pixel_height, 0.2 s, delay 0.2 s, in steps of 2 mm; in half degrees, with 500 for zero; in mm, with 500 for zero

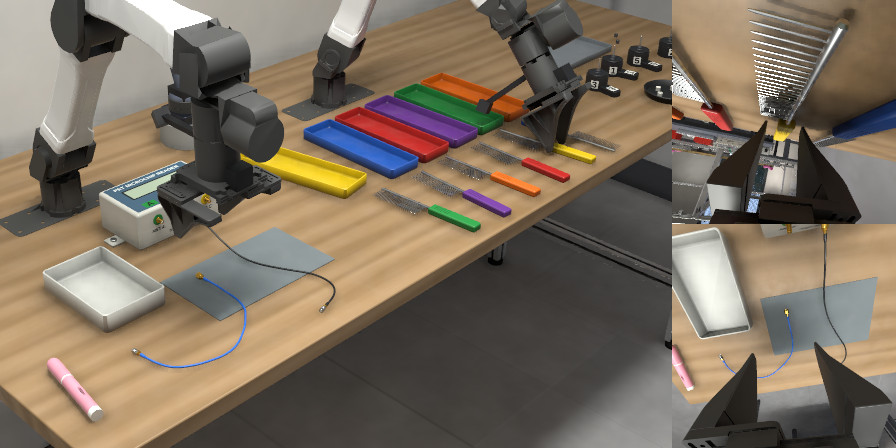R -171 689 1192, 1 100 5, 67 -4 74, 75. L 398 790 1653, 47 77 -43, 64 3 77, 42. Camera 1606, 1 50 86, 100 -2 0

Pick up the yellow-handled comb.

L553142407500500500480
